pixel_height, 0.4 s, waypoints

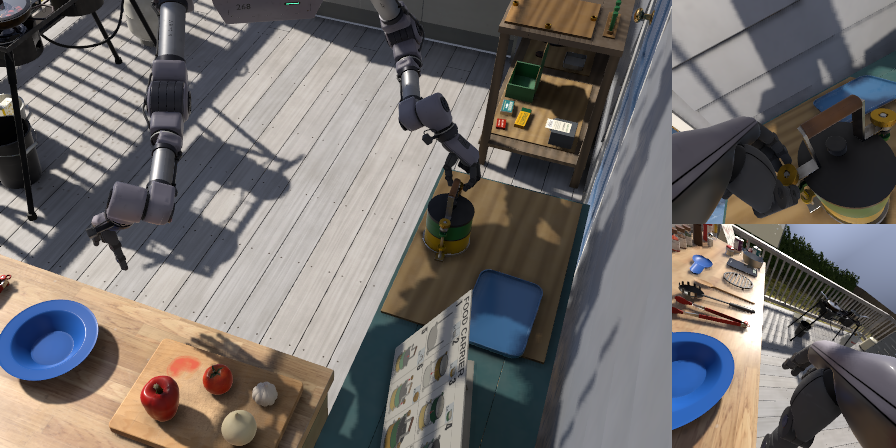R -506 1239 1135, -1 99 -13, -64 9 76, 96, tips 15 -12 123, 26 105 124, 5 106 125, -16 106 122, -40 102 103. L 344 1349 1495, -6 98 -16, -93 0 36, 26, tips 16 -27 124, 22 -68 125, 5 -67 125, -12 -42 56, -28 -40 51. Base. Camera 1500, 0 71 70, 100 -1 0

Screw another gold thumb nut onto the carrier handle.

R111251261t500500500i500500500 L458183151500398500499t500501500i500503500m500503500r500502510l501502508 B500500500
